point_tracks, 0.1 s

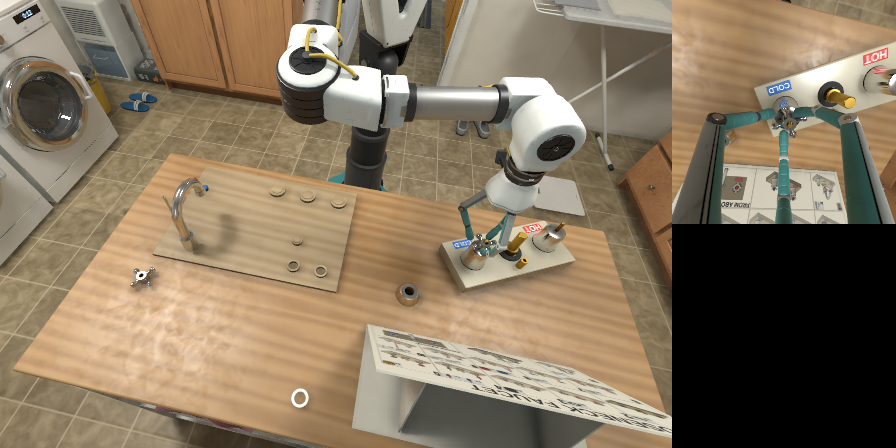R 316 36 723, 2 59 81, 85 42 -32, 34, tips 0 -21 199, 21 12 199, -21 12 199. Base. Camera 698, 5 -59 -81
0: (501.4, 204.6, 0.626)
1: (468.0, 234.2, 0.731)
2: (492.5, 244.8, 0.714)
3: (0.000, -0.021, 0.199)
4: (0.021, 0.012, 0.199)
5: (-0.021, 0.012, 0.199)
base: (0.000, 0.000, 0.000)

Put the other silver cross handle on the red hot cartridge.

0: (501.4, 203.5, 0.623)
1: (468.5, 233.6, 0.728)
2: (492.0, 243.8, 0.712)
3: (0.000, -0.023, 0.199)
4: (0.019, 0.011, 0.199)
5: (-0.020, 0.012, 0.199)
